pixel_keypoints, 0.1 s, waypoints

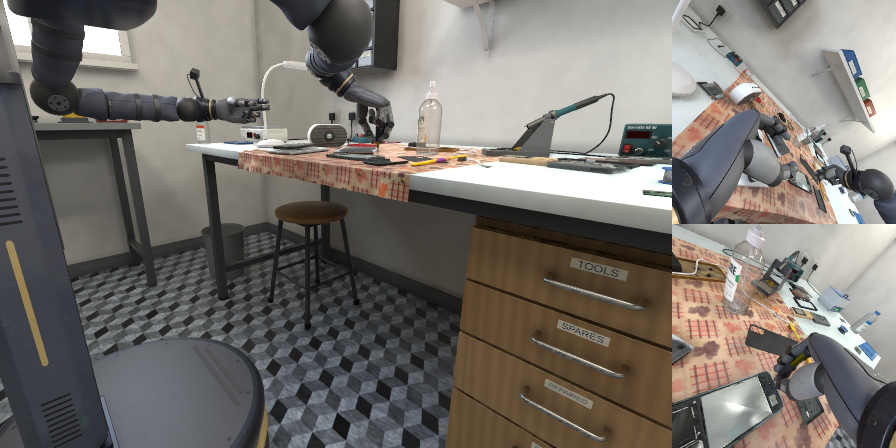R 103 -217 854, 17 91 38, 98 -13 -13, 3, tips 16 38 124, 24 55 125, 5 55 125, -10 43 55, -22 42 51. L -228 -357 1012, 85 15 -50, -53 25 -81, 35, tips 15 -22 124, 24 -72 125, 6 -72 125, -10 -40 66, -22 -39 59. Base. Camera 856, 0 -96 -29

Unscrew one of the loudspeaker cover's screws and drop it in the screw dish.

R533295501536371501542370502t500514495i498493497m500493496r500500500l500500500 L395322500417320504428321497t500499500i500500500m500500500r500500500l500500499 B499500500
